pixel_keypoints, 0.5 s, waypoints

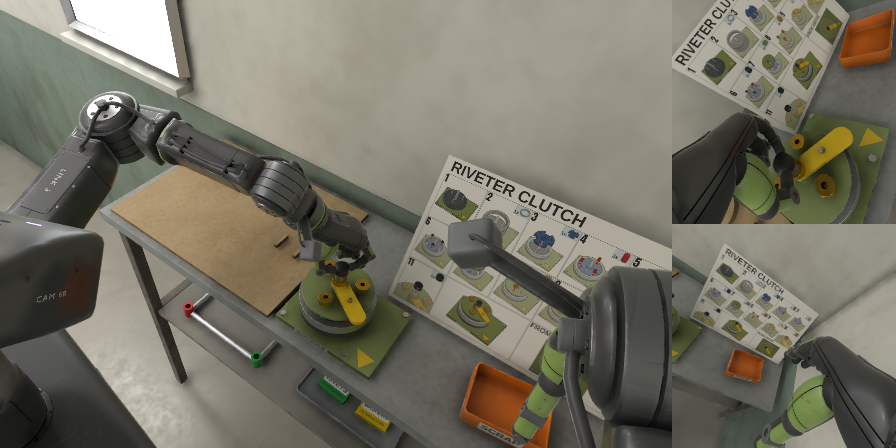R 188 132 389, -7 71 70, 67 -49 56, 96, tips 15 -12 123, 21 106 124, 4 106 125, -13 107 122, -28 104 102. L 10 82 790, -8 71 70, -95 16 -27, 11, tips 17 -28 107, 18 -64 108, 6 -45 63, -10 -43 56, -22 -42 51. Base. Camera 736, 7 -71 -70

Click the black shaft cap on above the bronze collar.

R789603500 L509496500498570502509567498t500494497i501509496m500501500r500500500l501500500
